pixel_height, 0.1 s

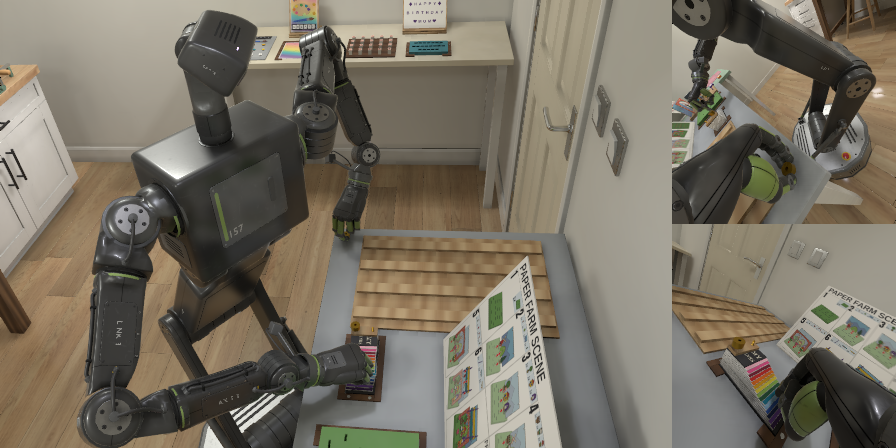R -31 1026 782, 28 92 29, 89 -36 28, 0, tips 21 44 80, 17 48 125, 6 44 74, -10 40 66, -22 38 60. L -49 1049 1264, 0 100 0, 50 0 87, 13, tips 16 -32 124, 24 -61 126, 6 -60 126, -10 -40 62, -21 -39 56. Base. Camera 1069, -5 63 78, 100 7 0

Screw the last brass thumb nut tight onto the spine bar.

R356370042t500500500i500500500m500500500r500500500l500500500 L345229028500500500487t501489497i499505499m500506497r500500497l500500498 B500500500
